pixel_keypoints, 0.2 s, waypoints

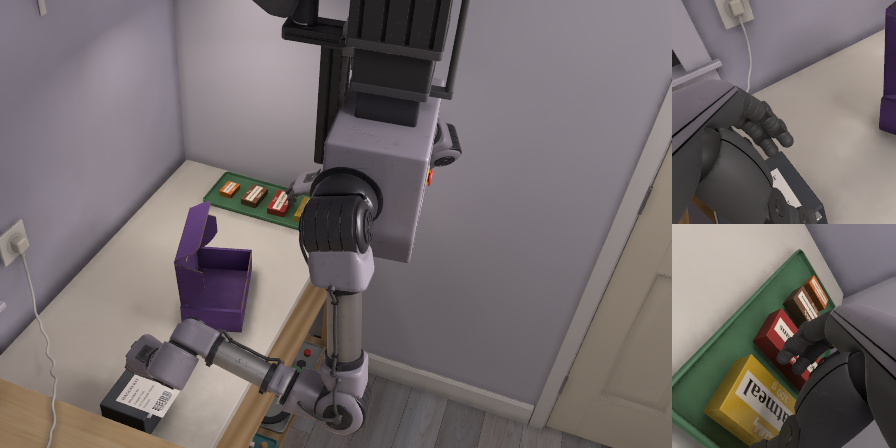R -88 -57 2146, 2 54 84, -96 -24 18, 72, tips 15 3 124, 24 90 125, 5 90 125, -15 90 122, -37 90 109. L -369 292 1510, 5 47 88, 82 48 -30, 56, tips 15 -11 125, 24 -82 126, 5 -82 125, -14 -83 122, -35 -82 110. Base. Camera 1380, 7 -77 -64

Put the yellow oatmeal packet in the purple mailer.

R466444507482484507454473507t500500500i500500500m500500500r500500500l500499501 L312676501342718500313687501t500501500i500500500m500500500r500500500l500500500 B500500500
